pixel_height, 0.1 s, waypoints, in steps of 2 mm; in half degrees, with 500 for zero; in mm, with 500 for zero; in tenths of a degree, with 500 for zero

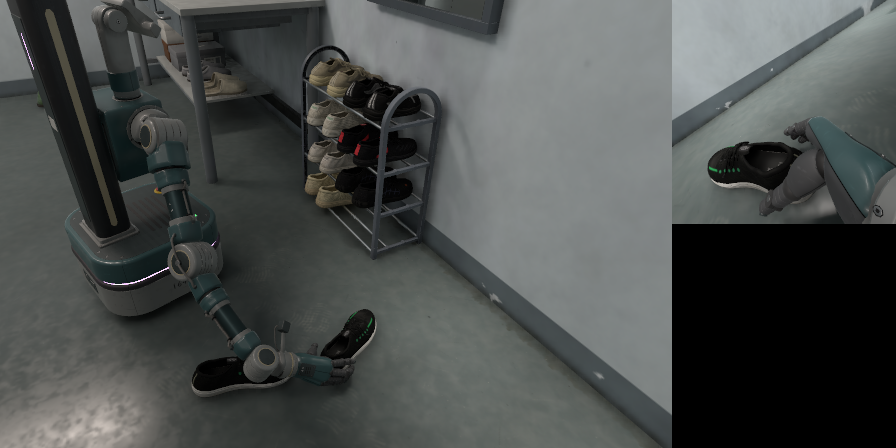R 13 999 816, 42 51 75, 87 1 -50, 96, tips 15 -12 123, 21 104 125, 4 106 125, -13 106 121, -28 105 102. Base. Camera 1057, 1 57 82, 100 -2 0

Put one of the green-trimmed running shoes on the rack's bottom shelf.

R336353021497500502500t500500500i500502500m500500501r500500500l500499501 B500500500
